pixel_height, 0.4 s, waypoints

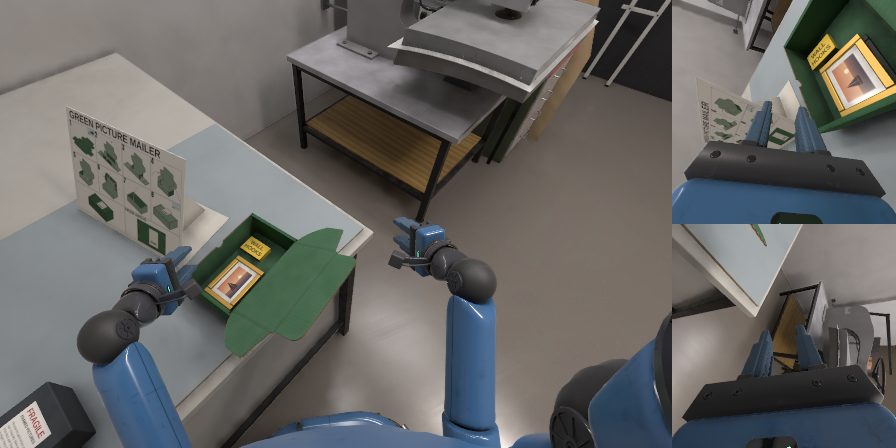R 148 586 415, -33 49 80, -8 -86 50, 34. L -315 588 340, 7 50 86, 8 86 -50, 34. Base. Camera 763, 0 80 59, 100 0 0

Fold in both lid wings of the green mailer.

R401230177500500500500 L186259176500500500500 B499439580
